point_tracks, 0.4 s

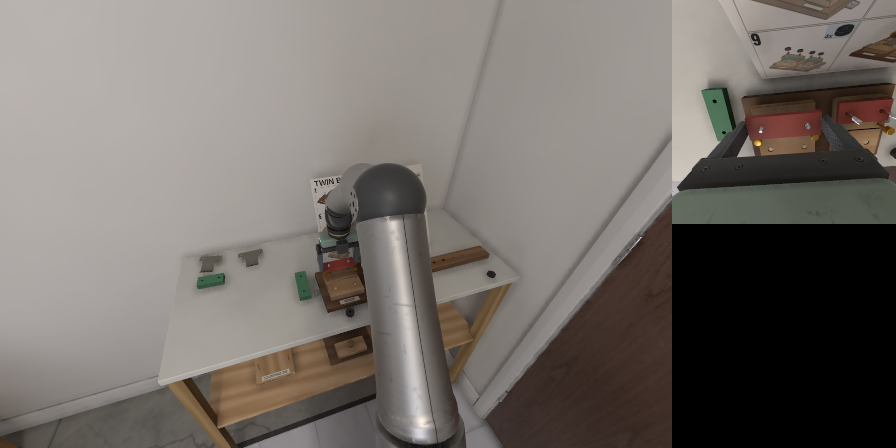R 8 122 853, 0 80 60, 95 -18 24, 103. Base. Camera 677, 0 -81 -59
0: (337.7, 231.8, 0.781)
1: (318.6, 265.9, 0.838)
2: (355.8, 257.6, 0.867)
base: (0.000, 0.000, 0.000)

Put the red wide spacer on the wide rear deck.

0: (337.7, 234.4, 0.787)
1: (320.5, 267.6, 0.845)
2: (354.1, 260.1, 0.872)
